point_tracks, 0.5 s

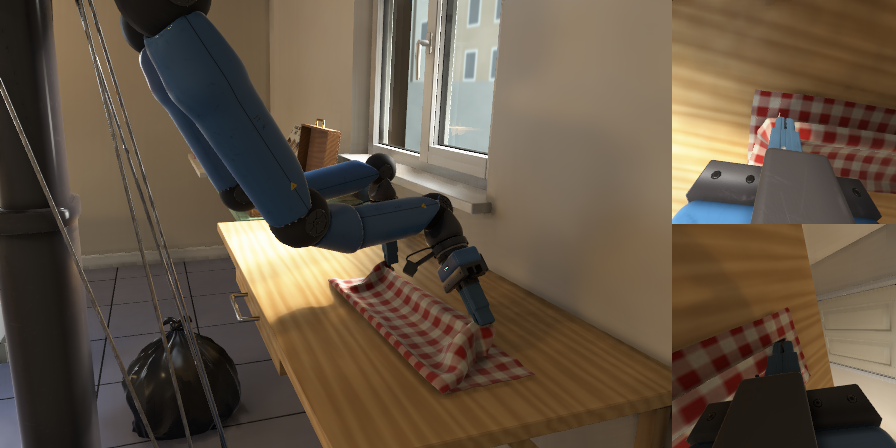R 263 169 944, 33 86 -38, 15 -45 -88, 3. L 135 84 1290, 15 94 30, 33 24 -91, 2. Base. Camera 1264, 2 -97 -25
0: (454.5, 258.1, 0.990)
1: (480.0, 319.7, 0.954)
2: (485.2, 315.9, 0.934)
10: (384.3, 210.6, 1.254)
11: (392.1, 258.6, 1.280)
12: (388.3, 256.0, 1.300)
base: (0.000, 0.000, 0.000)

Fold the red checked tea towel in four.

0: (448.1, 267.0, 1.021)
1: (479.2, 321.4, 0.958)
2: (482.9, 313.7, 0.939)
10: (384.3, 210.6, 1.254)
11: (392.0, 258.5, 1.281)
12: (388.5, 256.1, 1.300)
